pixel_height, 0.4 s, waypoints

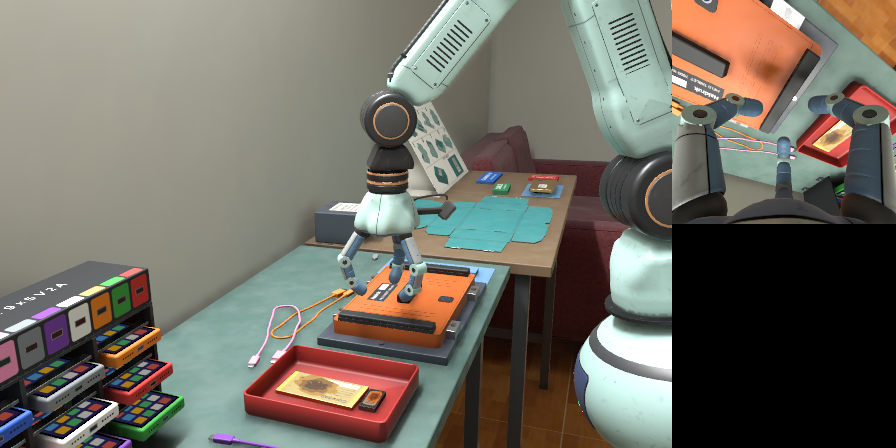R 68 349 905, -1 100 0, -38 0 -92, 58, tips 0 -34 137, 33 19 141, -33 19 141. Base. Camera 445, -1 26 96, 100 3 0

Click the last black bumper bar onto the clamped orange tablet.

R393240170500500500552t500473509i522512506m478512506 B500500500
